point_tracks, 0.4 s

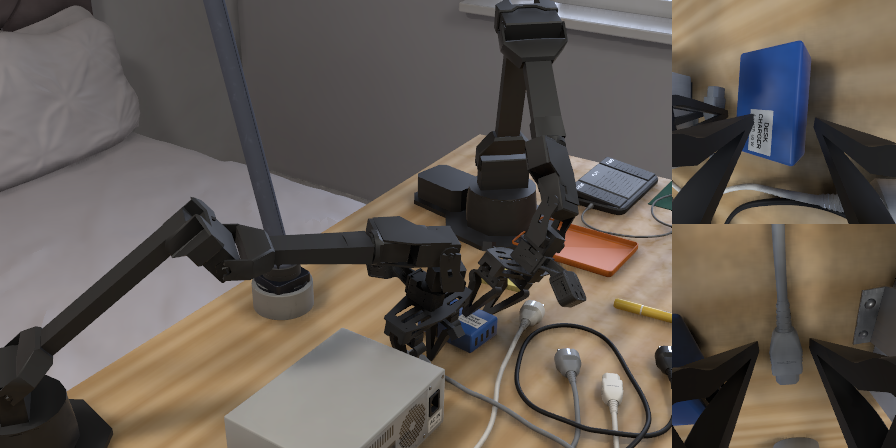R 121 197 1345, -12 83 55, -70 33 -64, 46. L 220 134 1417, -53 78 32, 62 10 78, 55. Camera 817, -3 -89 -46
0: (432.3, 293.5, 1.279)
1: (432.1, 348.7, 1.366)
2: (403.2, 367.7, 1.324)
10: (524.9, 249.9, 1.379)
11: (490.2, 311.2, 1.446)
12: (465.9, 309.9, 1.388)

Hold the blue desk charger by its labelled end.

0: (431.9, 295.6, 1.280)
1: (431.7, 350.5, 1.368)
2: (402.7, 369.7, 1.325)
10: (524.3, 251.8, 1.380)
11: (489.4, 312.8, 1.448)
12: (465.2, 311.6, 1.389)
